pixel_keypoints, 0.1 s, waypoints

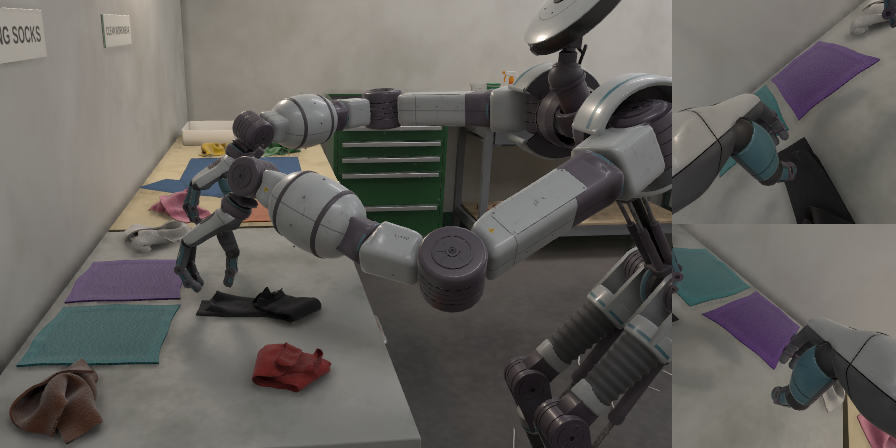R -318 -12 1631, 0 95 31, -97 7 -25, 46, tips 21 25 153, 30 91 155, 6 91 155. L -266 120 1361, 7 95 30, 100 -6 -2, 44, tips 21 -26 153, 30 -90 155, 6 -90 155. Base. Camera 1394, 1 -95 -30

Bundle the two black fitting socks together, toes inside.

R374424500388490499365493500t500500500i500499500m500500500 L369508501390585502358587500t500500500i500501500m500501500 B500500500
